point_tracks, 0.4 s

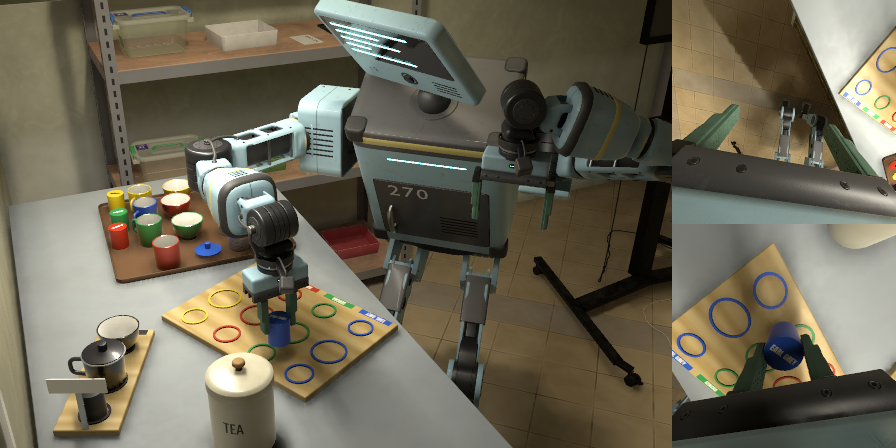R -108 183 1360, 1 88 47, -85 25 -46, 43. L 311 -14 1308, 0 89 46, -94 -15 30, 110. Base. Camera 1654, 0 -89 -46
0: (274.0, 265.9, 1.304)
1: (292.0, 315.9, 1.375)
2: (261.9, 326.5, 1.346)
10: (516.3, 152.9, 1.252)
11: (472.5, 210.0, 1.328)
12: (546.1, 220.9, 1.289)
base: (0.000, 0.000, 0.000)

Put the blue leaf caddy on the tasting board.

0: (274.1, 265.6, 1.304)
1: (289.7, 316.5, 1.372)
2: (264.3, 325.4, 1.348)
10: (516.4, 152.9, 1.253)
11: (472.6, 209.9, 1.328)
12: (546.2, 220.8, 1.289)
base: (0.004, -0.008, 0.158)
